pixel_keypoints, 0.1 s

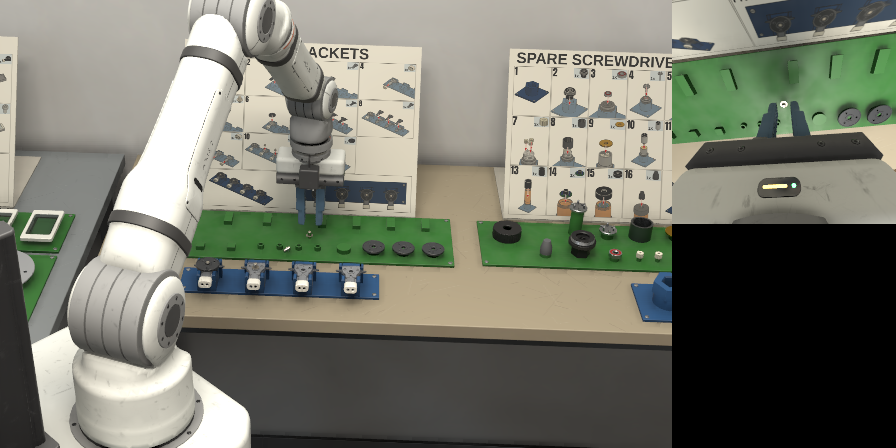R -43 -13 1904, -2 85 52, 100 5 -4, 18. Base. Camera 1024, 2 -85 -52

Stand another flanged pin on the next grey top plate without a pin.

R473405504462496504484498504 B500500500
